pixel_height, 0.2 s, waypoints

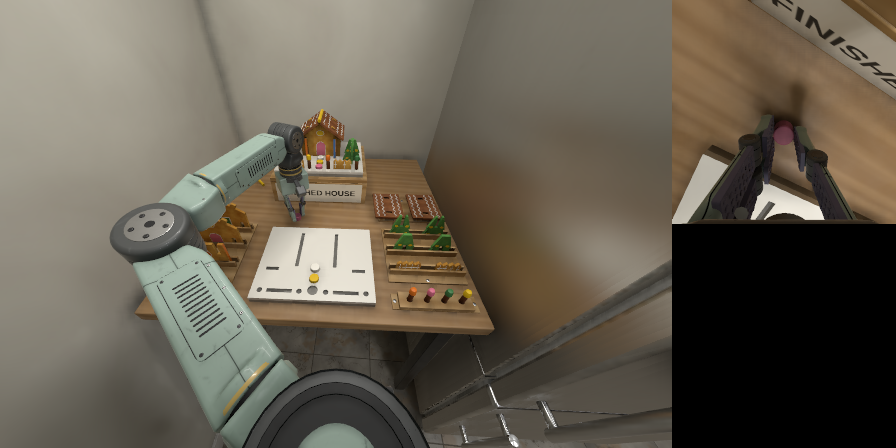R -128 474 565, 0 100 0, 89 0 46, 21. Base. Head 0 43. Camera 503, 0 68 73, 100 0 0

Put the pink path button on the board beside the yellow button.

R296210062500501500494 B500500500
